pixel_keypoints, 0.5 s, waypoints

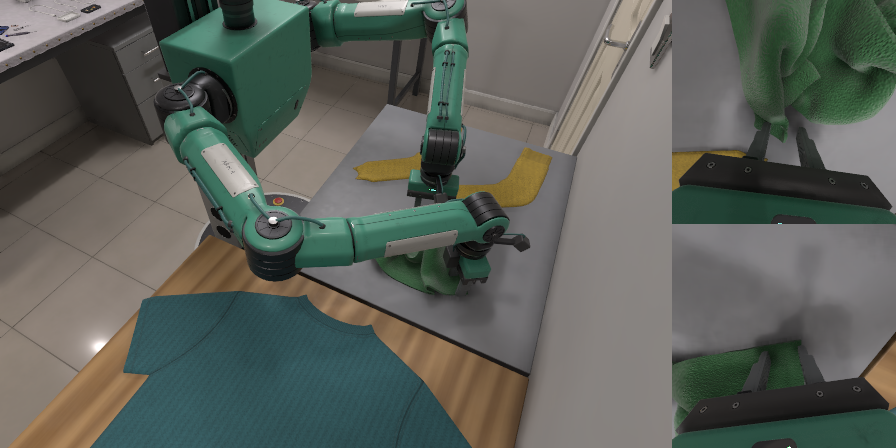R 264 125 897, 0 66 75, 11 75 -65, 41. L 226 -25 1026, 2 66 75, -97 -16 16, 38. Base. Camera 1531, 0 -66 -75

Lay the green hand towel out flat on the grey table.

R631530510615569503621594516 L601434500584484499601489502 B500500500
